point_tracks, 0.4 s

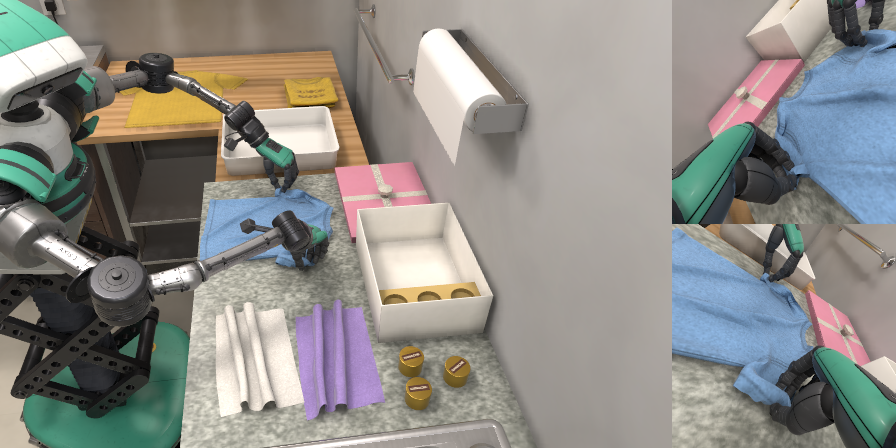R -78 87 1262, 1 74 67, 25 -65 72, 12, tips 15 32 125, 21 59 126, 4 59 125, -13 56 122, -28 63 110. L -152 -104 1470, 2 78 63, -95 -17 24, 2, tips 15 -37 125, 21 -56 126, 4 -52 126, -12 -57 122, -28 -58 109. Base. Camera 890, 0 -77 -64
0: (299.6, 222.2, 1.182)
1: (300.2, 264.5, 1.251)
2: (304.1, 255.0, 1.274)
3: (0.015, 0.032, 0.125)
4: (0.021, 0.059, 0.126)
5: (0.004, 0.059, 0.125)
6: (-0.013, 0.056, 0.122)
7: (-0.028, 0.063, 0.110)
10: (276.3, 148.0, 1.395)
11: (276.5, 184.9, 1.473)
12: (283.9, 186.2, 1.468)
13: (0.015, -0.037, 0.125)
14: (0.021, -0.056, 0.126)
15: (0.004, -0.052, 0.126)
16: (-0.012, -0.057, 0.122)
17: (-0.028, -0.058, 0.109)
base: (0.000, 0.000, 0.000)

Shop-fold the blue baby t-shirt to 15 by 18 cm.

0: (299.6, 222.4, 1.182)
1: (301.0, 262.9, 1.255)
2: (303.4, 257.0, 1.269)
3: (0.015, 0.040, 0.124)
4: (0.021, 0.049, 0.125)
5: (0.004, 0.052, 0.125)
6: (-0.013, 0.048, 0.122)
7: (-0.028, 0.053, 0.110)
10: (276.3, 148.0, 1.395)
11: (276.9, 185.0, 1.473)
12: (283.6, 186.1, 1.468)
13: (0.015, -0.046, 0.124)
14: (0.021, -0.048, 0.125)
15: (0.004, -0.047, 0.125)
16: (-0.012, -0.049, 0.122)
17: (-0.027, -0.049, 0.109)
